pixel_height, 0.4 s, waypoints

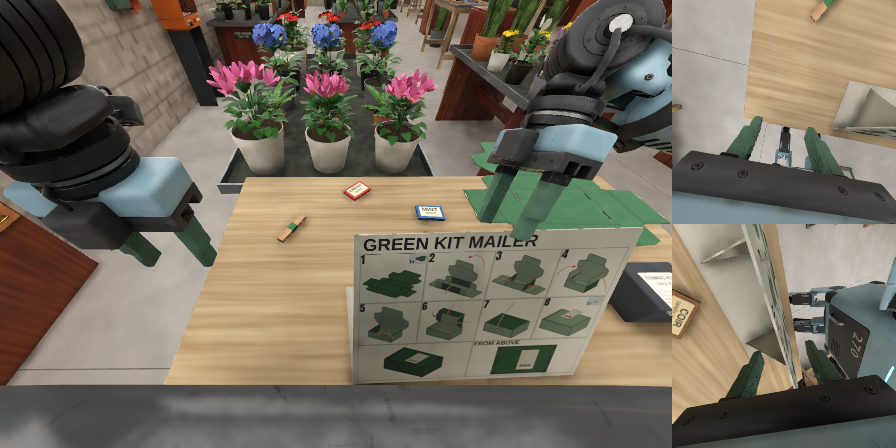R 235 239 205, -24 84 -49, 3 -50 -87, 58. L -190 230 145, 0 100 0, 100 0 0, 60. Base. Head 0 50. Camera 517, 0 77 64, 100 0 0

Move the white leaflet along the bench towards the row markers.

R488246245500500500492 L177254287 B500500500
